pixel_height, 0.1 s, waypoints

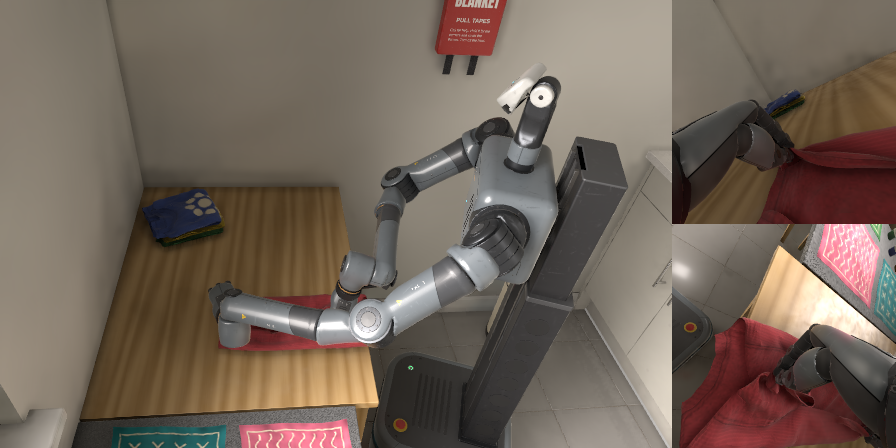R 98 1121 908, -7 86 51, -25 48 -84, 0, tips 15 42 124, 24 48 123, 6 53 126, -13 48 121. L -211 1122 966, -7 85 52, 46 49 -74, 0, tips 15 -39 124, 24 -52 125, 6 -54 125, -13 -48 121. Base. Camera 1156, 5 65 76, 100 -8 0

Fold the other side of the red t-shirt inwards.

R339321037493500500505t502487500i502519502m500516499r498520500 L228300034493500499505t502511499i501485500m500489499r498481502 B500500499
